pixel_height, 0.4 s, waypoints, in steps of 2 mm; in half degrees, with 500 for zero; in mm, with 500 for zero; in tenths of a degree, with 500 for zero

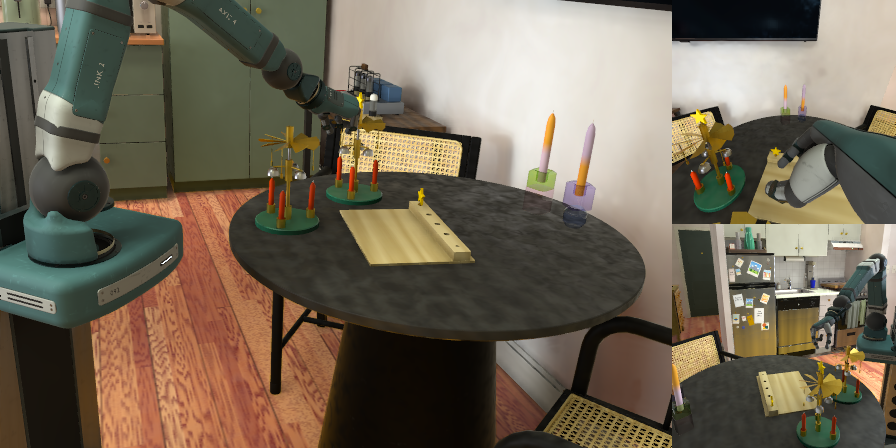R 24 322 1399, 1 76 66, 100 -4 4, 12, tips 15 28 125, 15 66 126, 7 43 70. Base. Camera 1296, 2 36 93, 100 -5 0

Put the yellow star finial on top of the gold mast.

R392155455500507499499t500500500i500500500m499501504 B500500500
